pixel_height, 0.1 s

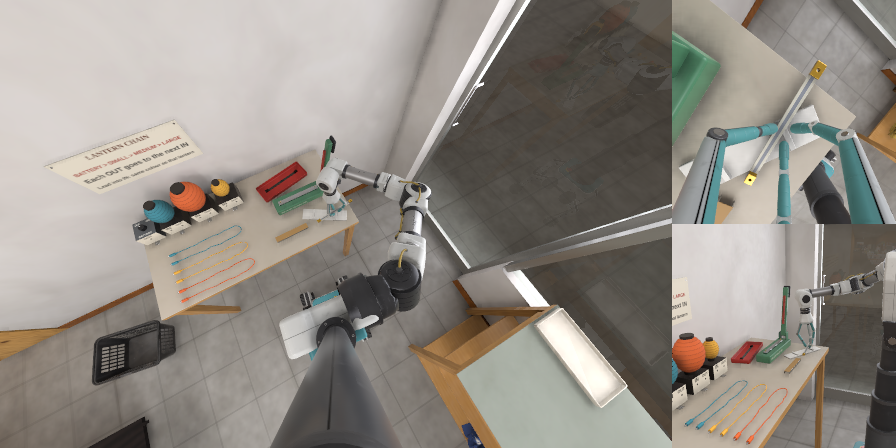R -7 1098 498, 11 99 -4, 54 -9 -83, 22, tips 0 -18 200, 15 9 200, -15 9 200. Base. Camera 1131, 0 93 36, 100 0 0

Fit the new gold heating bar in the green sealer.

R334210028500500500501t500500500i500500500m500500500 B500500500
